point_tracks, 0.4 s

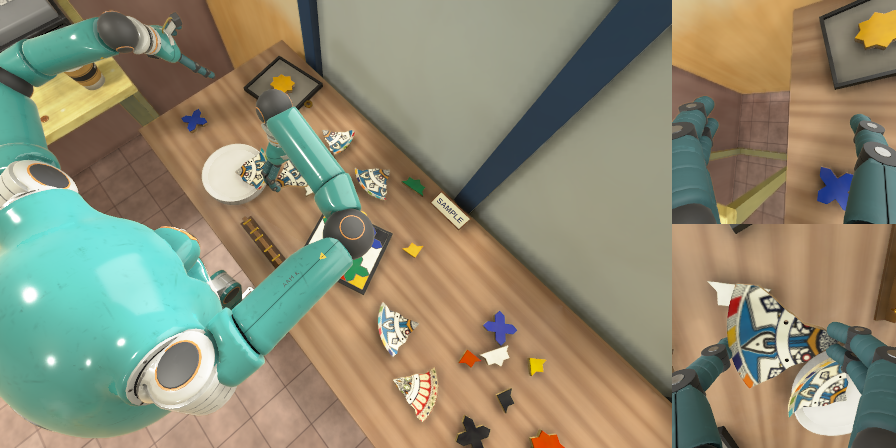R -125 -132 833, 0 44 90, -77 57 -28, 87, tips 0 -55 146, 12 49 146, -12 50 146. L -401 -480 858, 23 -34 91, 61 78 13, 126, tips 0 75 145, 12 -74 147, -12 -74 147. Base. Camera 1636, -3 -33 -94
0: (282.1, 144.8, 0.725)
1: (304.7, 164.1, 0.848)
2: (272.4, 184.8, 0.818)
3: (0.000, -0.055, 0.146)
4: (0.012, 0.049, 0.146)
5: (-0.012, 0.050, 0.146)
10: (158.8, 42.3, 0.748)
11: (208.7, 73.2, 0.868)
12: (173.7, 28.2, 0.848)
13: (0.000, 0.075, 0.145)
14: (0.012, -0.074, 0.147)
15: (-0.012, -0.074, 0.147)
base: (0.000, 0.000, 0.000)

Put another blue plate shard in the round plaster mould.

0: (253.1, 127.9, 0.742)
1: (273.5, 147.8, 0.867)
2: (252.4, 170.5, 0.833)
3: (0.000, -0.049, 0.146)
4: (0.012, 0.043, 0.146)
5: (-0.012, 0.046, 0.146)
10: (158.9, 42.4, 0.749)
11: (208.8, 73.2, 0.868)
12: (173.9, 28.3, 0.849)
